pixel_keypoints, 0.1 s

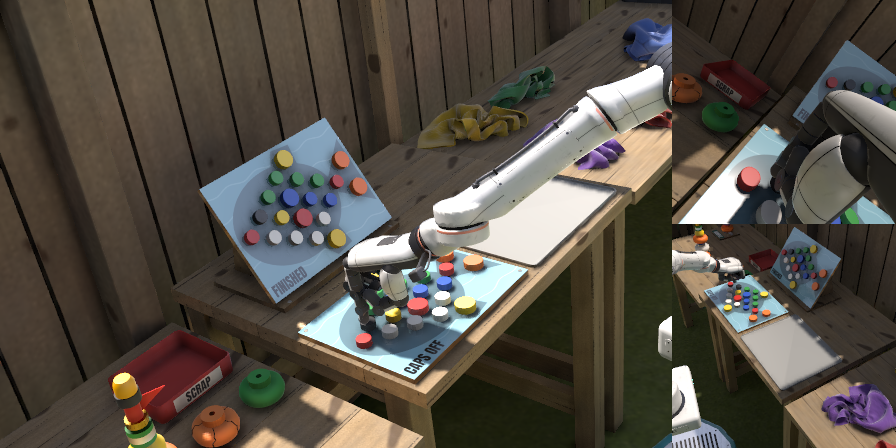R 54 168 1549, -11 83 54, -85 -37 39, 0, tips 30 62 114, 25 66 176, 9 62 106, -14 57 94, -31 55 85. Base. Camera 1764, -16 -87 -47

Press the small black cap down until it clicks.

R539552513534633513525626513t500500500i499503501m500500500r500501500l500500500 B500500500
